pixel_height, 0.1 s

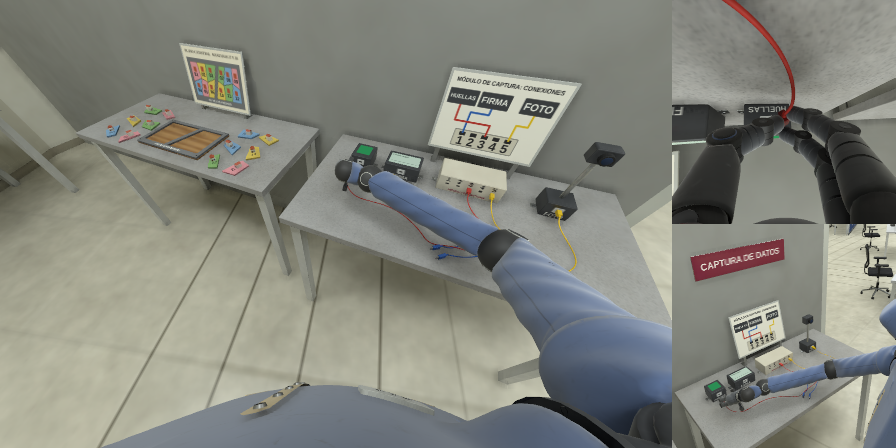R 66 673 889, 13 57 81, -96 -13 24, 0, tips 0 -11 176, 15 12 179, -15 4 177. Base. Camera 740, 0 77 64, 100 0 0

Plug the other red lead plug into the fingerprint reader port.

R349165075499502482500t500504498i500494498m500498499 B500500500
